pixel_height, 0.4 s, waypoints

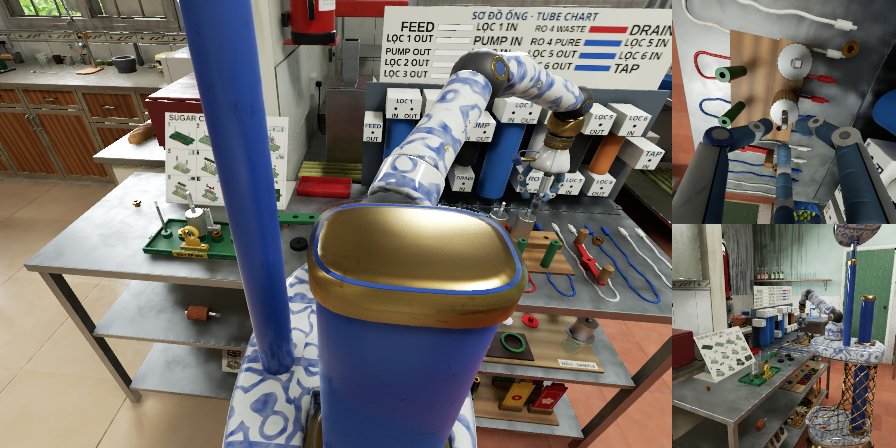R 536 491 782, 1 100 -1, 43 0 90, 30, tips 0 -23 147, 20 12 147, -20 12 147. Base. Camera 649, 0 59 80, 100 0 0

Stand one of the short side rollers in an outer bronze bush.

R529209117501501500500t500500500i500500500m500500500
